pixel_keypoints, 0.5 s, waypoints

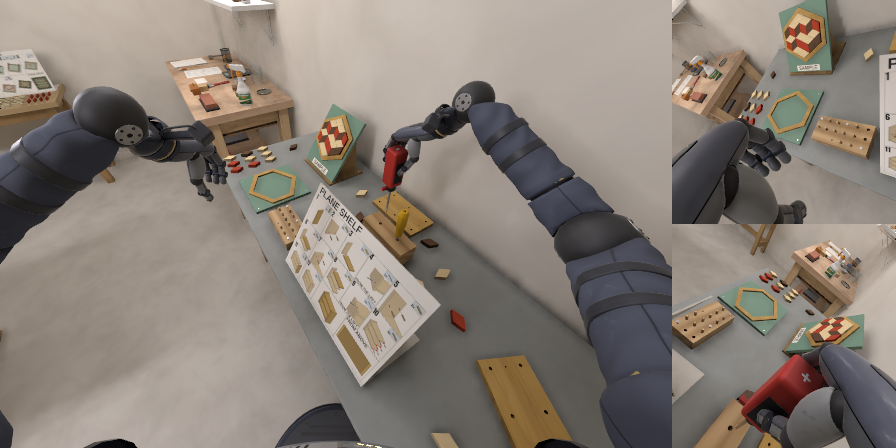R 166 -153 645, -9 70 71, -66 -58 48, 33, tips 27 28 123, 20 78 126, 3 75 125, -12 63 120, -28 71 109. L -267 -82 528, 0 68 73, -10 73 -68, 42, tips 15 -18 124, 21 -75 125, 4 -75 125, -13 -75 122, -28 -77 109. Base. Head 0 47. Camera 674, 0 -68 -73

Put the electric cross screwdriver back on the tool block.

R568375573561439571550429556t500547472i500463488m501487496r500500500l500500500 L354366499371459495385430503t501501500m500500500r500500500l500500500 B500500501
